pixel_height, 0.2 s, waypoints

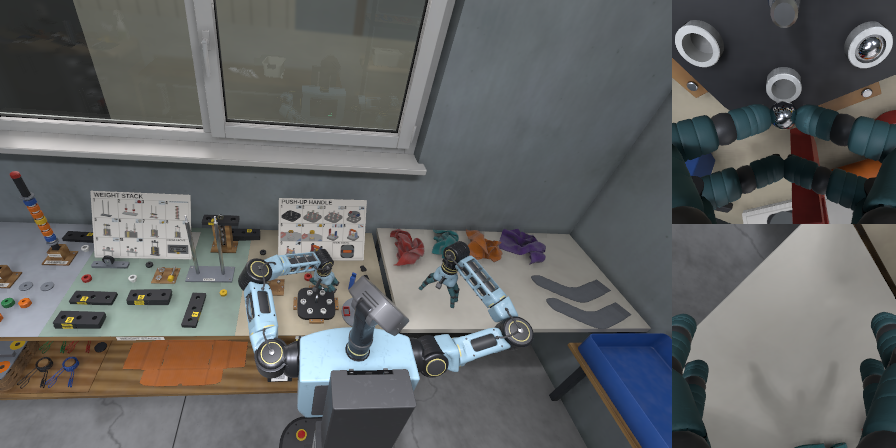R 507 1029 873, 0 100 -1, -81 1 59, 112, tips 19 -66 131, 19 66 131, -19 66 131, -19 -66 131. L 74 1197 1010, 11 97 22, -90 0 44, 11, tips 19 13 109, 19 -14 109, -19 -6 108, -19 6 108. Base. Camera 1236, 7 64 77, 99 -10 0

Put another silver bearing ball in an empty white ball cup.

R438292207t500500500i500500500m500500500r500500500 L324286039500500500489t500498499i500504498m500501499r500499499 B500500500
